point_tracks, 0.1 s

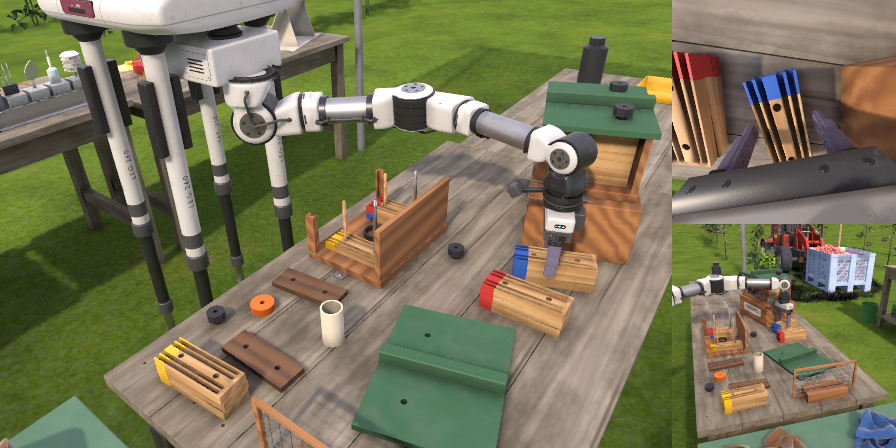R 422 67 1025, 5 85 53, 32 -51 80, 76. Base. Camera 672, -5 -85 -53
0: (559.7, 203.9, 0.962)
1: (548.8, 270.9, 0.986)
2: (548.4, 243.4, 1.063)
base: (0.000, 0.000, 0.000)

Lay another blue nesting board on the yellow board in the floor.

0: (559.6, 203.9, 0.962)
1: (548.8, 266.0, 0.999)
2: (548.4, 247.7, 1.050)
